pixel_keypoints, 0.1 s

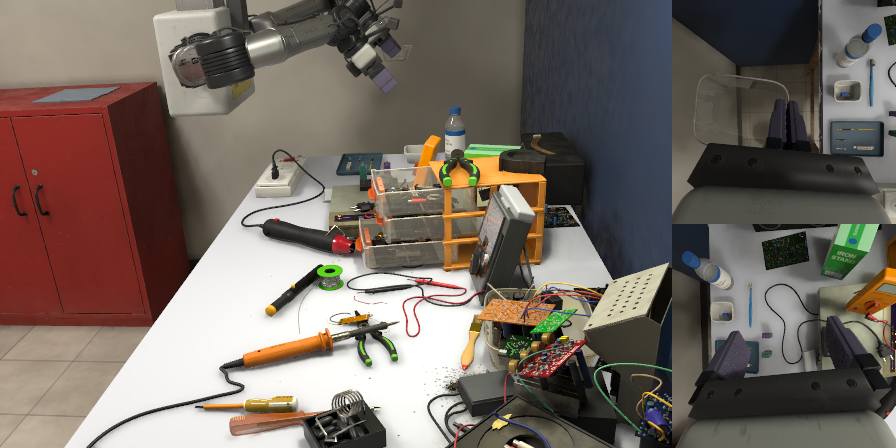R 120 -341 1520, 67 67 32, 5 39 -92, 94. L 174 -520 1907, 69 67 26, -26 57 -78, 3. Base. Camera 1322, -7 -92 -39

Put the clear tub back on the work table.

R516230499546280501552293497 L530196499556242501557240498 B500475500
